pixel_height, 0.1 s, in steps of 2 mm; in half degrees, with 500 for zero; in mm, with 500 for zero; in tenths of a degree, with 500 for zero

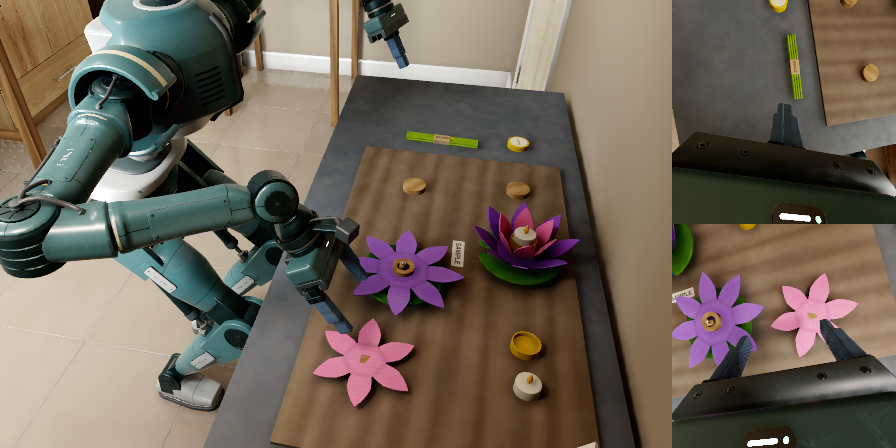R 19 637 576, 52 85 -12, -25 2 -97, 95. L 153 568 1252, 43 86 -27, -54 1 -84, 0. Base. Camera 1472, 0 65 76, 100 1 0

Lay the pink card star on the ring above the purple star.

R336318412500509506500 B500500500
